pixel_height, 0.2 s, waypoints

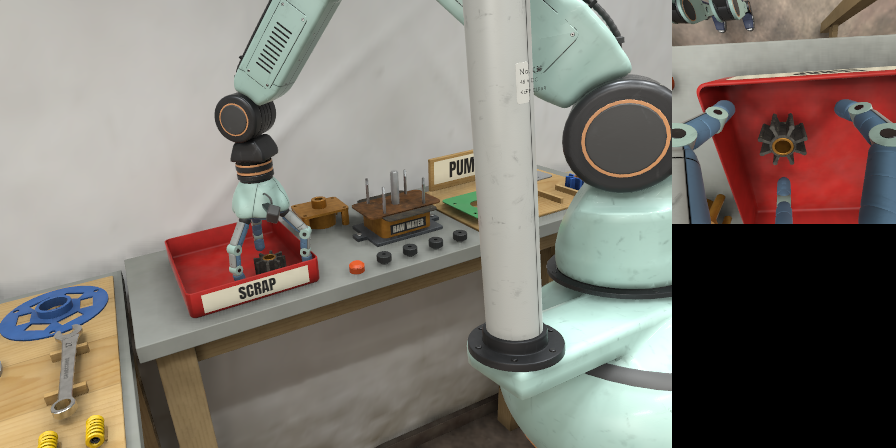R -150 382 786, 1 100 -1, -99 1 15, 123, tips 0 -66 146, 58 34 146, -65 37 145. Base. Camera 408, -3 38 92, 100 9 0

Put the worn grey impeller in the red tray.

R266237068500500500495t500499500i499500501m507496502 B500500500
